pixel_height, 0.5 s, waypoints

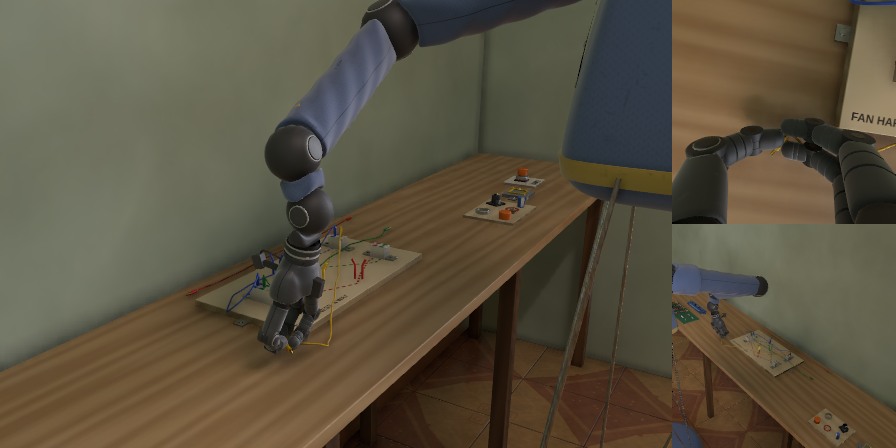R -95 578 1104, -20 97 13, 47 -2 88, 0, tips 0 -11 158, 15 5 159, -15 8 159. Base. Camera 604, 0 31 95, 100 0 0

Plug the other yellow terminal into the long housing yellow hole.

R281330053500500500500t500501499i500498499m500498499 B500500500
